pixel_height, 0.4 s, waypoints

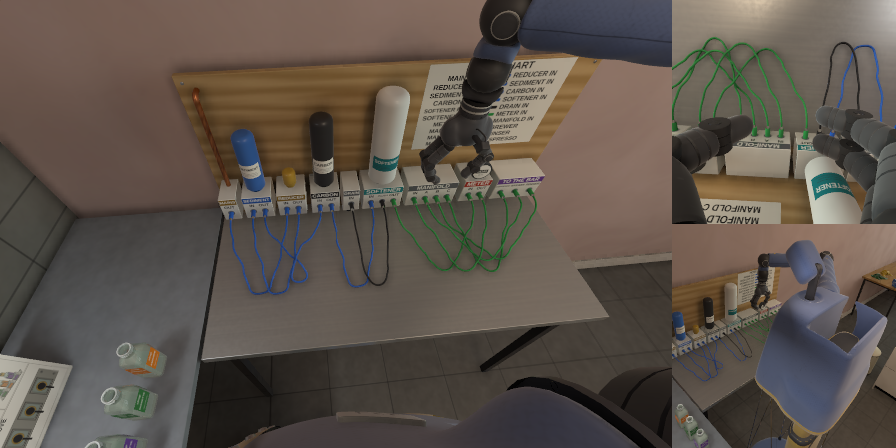R 290 535 589, 1 100 0, -99 1 -10, 60, tips 0 -42 167, 15 40 169, -15 41 169. Base. Head -9 51. Camera 890, 0 78 63, 100 0 0

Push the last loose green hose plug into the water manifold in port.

done
